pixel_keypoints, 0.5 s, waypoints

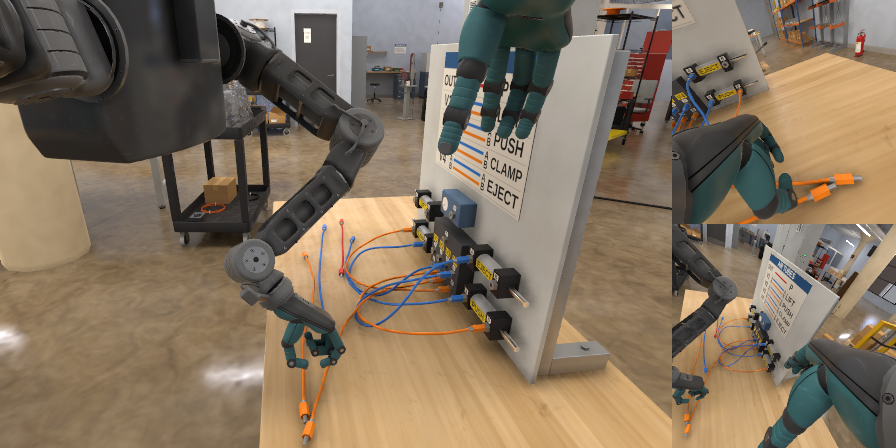R 123 -83 362, -15 87 47, 60 -31 74, 96, tips 15 -12 123, 21 106 124, 4 106 125, -13 107 122. L -38 255 720, 2 99 11, -99 4 -16, 9, tips 17 -30 106, 18 -64 108, 6 -43 74, -10 -41 66. Base. Camera 575, 0 -92 -38

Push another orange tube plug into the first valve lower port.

R686133501t500500500 L467641508460739510476738506t500500500i500499500m500499499r500500500 B500500500
